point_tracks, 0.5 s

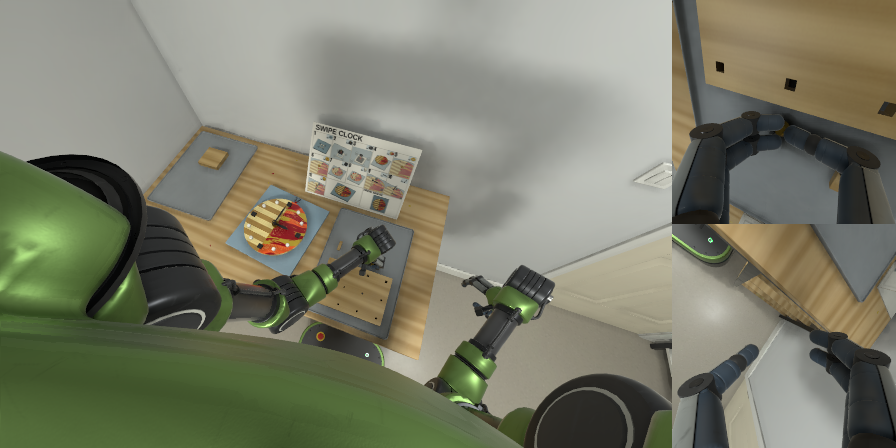R 435 224 812, -16 7 98, -35 -94 1, 56, tips 0 -37 145, 12 36 147, -12 36 147. L 135 157 980, 30 51 81, -92 -7 39, 0, tips 0 9 129, 12 -9 130, -12 -9 131. Base. Camera 1803, 0 -46 -89
0: (502.3, 302.6, 0.694)
1: (476.1, 304.7, 0.812)
2: (467.7, 282.4, 0.812)
3: (0.000, -0.037, 0.145)
4: (0.012, 0.036, 0.147)
5: (-0.012, 0.036, 0.147)
10: (363.6, 250.8, 0.883)
11: (367.6, 263.5, 0.984)
12: (372.7, 264.2, 0.977)
13: (0.000, 0.009, 0.129)
14: (0.012, -0.009, 0.130)
15: (-0.012, -0.009, 0.131)
base: (0.000, 0.000, 0.000)

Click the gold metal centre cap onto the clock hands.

0: (502.3, 302.5, 0.694)
1: (476.2, 304.7, 0.812)
2: (467.7, 282.3, 0.813)
10: (363.8, 249.9, 0.876)
11: (367.8, 262.8, 0.977)
12: (372.9, 263.5, 0.969)
13: (0.000, 0.006, 0.127)
14: (0.012, -0.006, 0.129)
15: (-0.012, -0.005, 0.129)
